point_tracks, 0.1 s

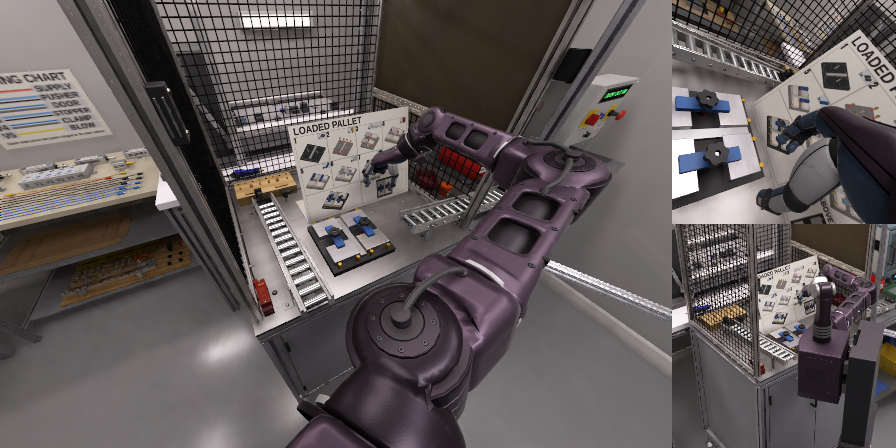R 122 -111 635, -3 72 69, -93 -28 25, 51, tips 12 7 104, 20 71 105, 5 71 106, -8 34 55, -18 33 50. Base. Head -60 43. Camera 516, 0 -73 -68
0: (386.1, 142.7, 0.552)
1: (390.4, 186.8, 0.626)
2: (366.0, 180.8, 0.644)
3: (0.012, 0.007, 0.104)
4: (0.020, 0.071, 0.105)
5: (0.005, 0.071, 0.106)
6: (-0.008, 0.034, 0.055)
7: (-0.018, 0.033, 0.050)
base: (0.000, 0.000, 0.000)
head: (-1.050, 0.751)

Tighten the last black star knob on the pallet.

done
